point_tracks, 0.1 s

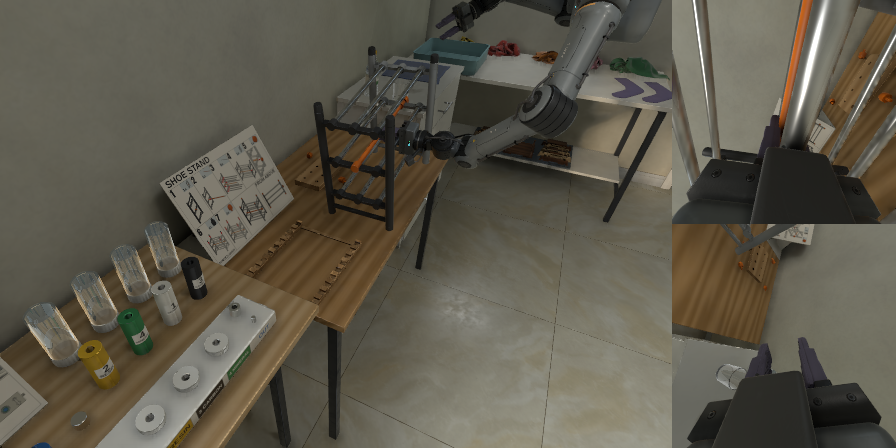R 421 -767 1610, -84 52 15, -47 -59 -65, 40. L 142 -294 1303, -89 -27 37, 9 69 72, 15. Base. Camera 862, 0 -78 -62
0: (467.6, 12.5, 1.592)
1: (442.9, 37.0, 1.629)
2: (438.4, 23.5, 1.590)
10: (414.8, 139.0, 1.258)
11: (379.0, 136.4, 1.315)
12: (378.9, 127.2, 1.290)
base: (0.000, 0.000, 0.000)

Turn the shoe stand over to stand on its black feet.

0: (467.4, 12.6, 1.592)
1: (442.7, 37.1, 1.629)
2: (438.2, 23.5, 1.590)
10: (415.9, 130.2, 1.243)
11: (379.8, 125.2, 1.294)
12: (379.4, 120.5, 1.278)
